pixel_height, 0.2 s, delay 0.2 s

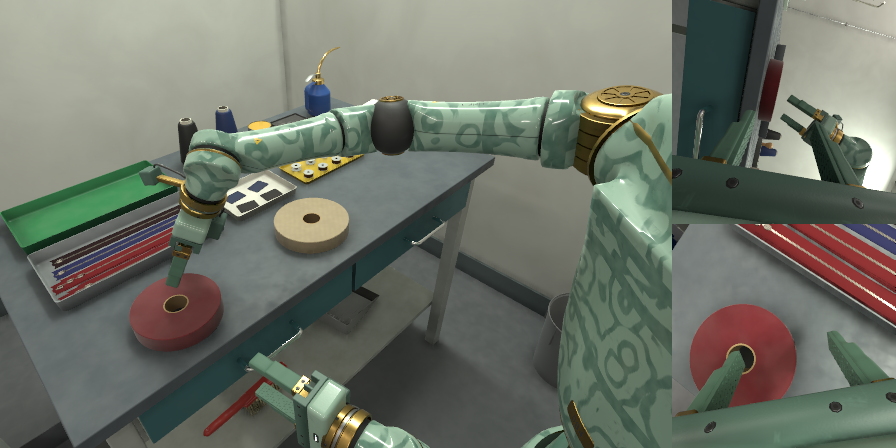R -267 482 537, -44 90 -2, -4 0 100, 90. L -101 516 329, -83 -1 56, 0 -100 -1, 60. Camera 556, 0 61 80, 100 0 0

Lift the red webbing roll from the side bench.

R181261068 L262378040
